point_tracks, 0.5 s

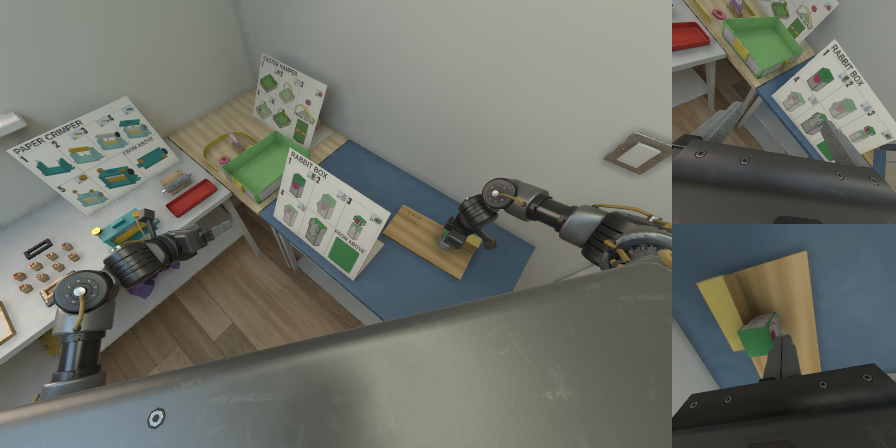R 386 58 861, 4 43 90, -60 73 -32, 0. L -348 8 699, 31 -36 88, 93 -8 -36, 110. Camera 1626, 0 -52 -85
0: (463.2, 225.2, 0.752)
1: (450.0, 237.9, 0.864)
2: (447.3, 242.3, 0.857)
10: (171.0, 244.9, 0.594)
11: (227.4, 224.0, 0.676)
12: (192.0, 227.5, 0.723)

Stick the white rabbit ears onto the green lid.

0: (464.3, 221.7, 0.765)
1: (451.2, 235.0, 0.876)
2: (448.6, 239.4, 0.869)
10: (171.1, 244.8, 0.594)
11: (227.5, 223.9, 0.676)
12: (192.1, 227.4, 0.723)
